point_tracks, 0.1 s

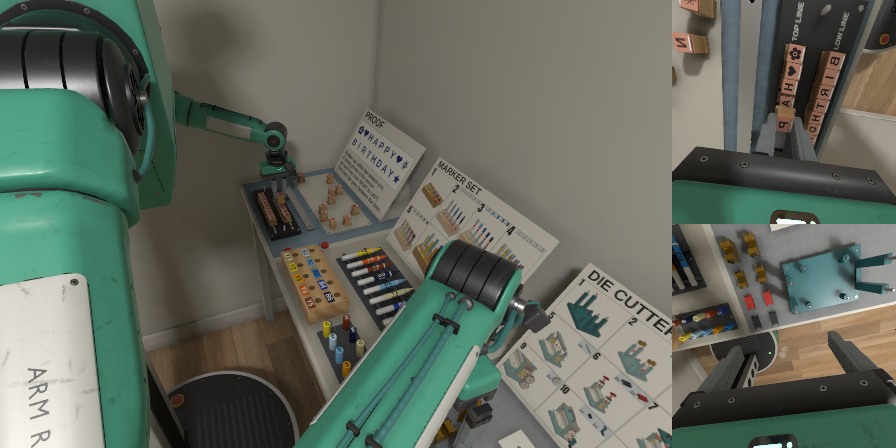R 132 227 494, -1 81 59, 34 56 -76, 110. L -191 -102 1276, -2 81 58, -92 21 -32, 19. Base. Camera 740, 1 -81 -59
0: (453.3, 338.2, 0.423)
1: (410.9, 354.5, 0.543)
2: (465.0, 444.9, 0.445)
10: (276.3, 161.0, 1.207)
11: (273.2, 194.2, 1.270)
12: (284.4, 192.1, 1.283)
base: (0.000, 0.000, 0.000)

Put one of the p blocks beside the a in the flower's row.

0: (453.0, 338.6, 0.422)
1: (410.7, 354.7, 0.543)
2: (464.8, 445.3, 0.444)
10: (276.1, 162.4, 1.214)
11: (275.8, 194.7, 1.280)
12: (281.5, 193.6, 1.287)
